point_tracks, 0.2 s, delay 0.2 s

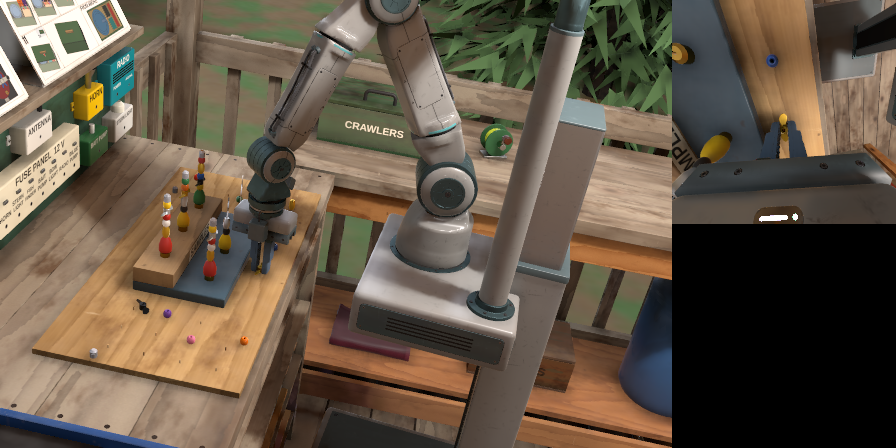R -144 79 1558, -13 87 48, 95 25 -20, 11. Base. Camera 865, 14 -87 -48
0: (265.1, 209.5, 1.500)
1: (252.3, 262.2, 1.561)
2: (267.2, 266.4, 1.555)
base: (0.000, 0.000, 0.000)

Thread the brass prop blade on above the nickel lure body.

0: (266.2, 193.0, 1.486)
1: (255.5, 247.7, 1.545)
2: (265.5, 250.4, 1.542)
